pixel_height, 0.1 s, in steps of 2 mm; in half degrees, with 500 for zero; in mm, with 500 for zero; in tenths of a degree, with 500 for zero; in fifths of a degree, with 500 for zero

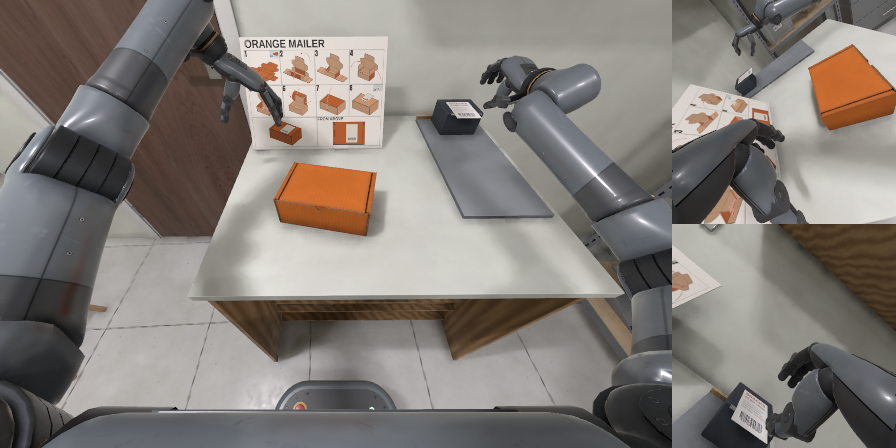R 409 247 670, 0 75 67, -2 -67 75, 48, tips 17 15 124, 26 79 125, 6 79 124, -16 80 121. L -210 275 575, -14 99 0, -96 -14 -24, 96, tips 16 17 120, 29 -109 122, 6 -111 123, -18 -110 119. Base. Head 0 50. Camera 1225, 0 77 64, 100 0 0

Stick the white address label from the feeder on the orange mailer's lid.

R484096481500500500501t500500500i500500500m500499500r500500500 L251118475t500500500i500500500m500500500r500500500 B500500500 E499500
